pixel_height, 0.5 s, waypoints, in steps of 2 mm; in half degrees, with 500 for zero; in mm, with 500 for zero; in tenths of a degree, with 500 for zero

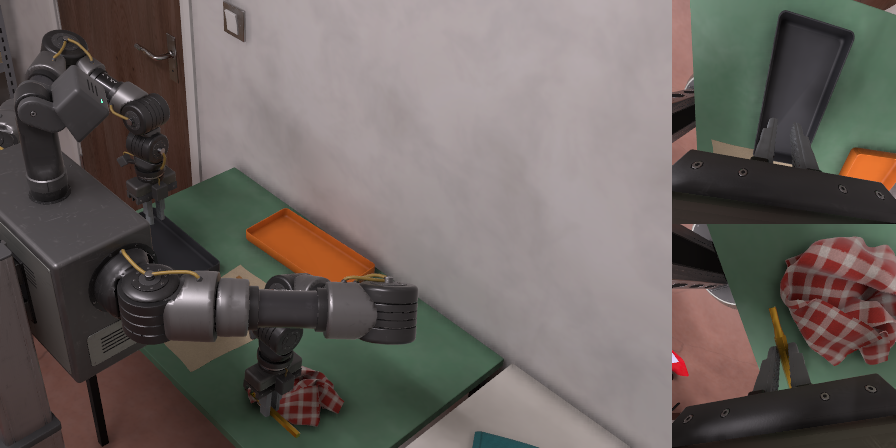R -71 1337 1115, -7 100 -5, 72 9 69, 14. L -382 1270 1638, 0 100 0, 72 0 69, 19. Base. Camera 2182, 3 61 79, 100 -5 0

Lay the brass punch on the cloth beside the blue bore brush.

R251355437502501497486 L154215456500500500500 B500500500
